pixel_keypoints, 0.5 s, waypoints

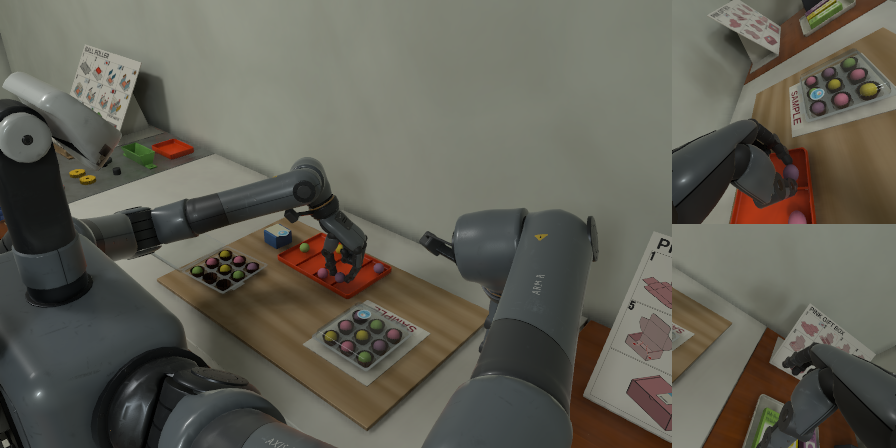R 234 155 756, 0 87 49, 81 -28 52, 96, tips 17 -13 122, 29 106 123, 6 107 125, -18 107 121. L 12 103 1242, -12 83 54, -94 -26 20, 7, tips 17 -30 124, 25 -64 125, 6 -44 72, -13 -40 64. Camera 750, -1 -87 -49

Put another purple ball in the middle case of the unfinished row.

R693561500 L464474495456546491465548494t501497500i500502500m500500499r500500500
